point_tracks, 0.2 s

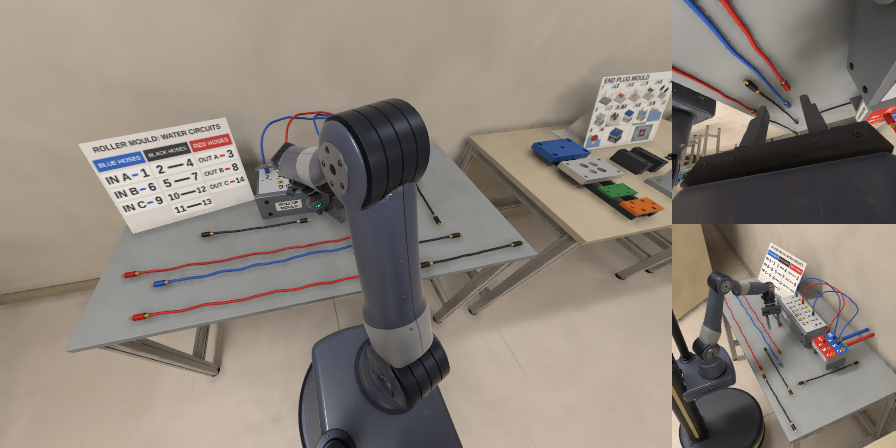R 15 -37 682, 57 51 64, -3 -77 64, 46. Base. Head -11 50. Camera 1425, 0 -64 -77
0: (315.2, 186.8, 0.604)
1: (340.4, 219.3, 0.660)
2: (339.5, 203.2, 0.703)
base: (0.000, 0.000, 0.000)
head: (-0.199, 0.881)

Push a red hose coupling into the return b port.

0: (316.3, 199.1, 0.616)
1: (345.3, 226.0, 0.672)
2: (341.8, 209.9, 0.714)
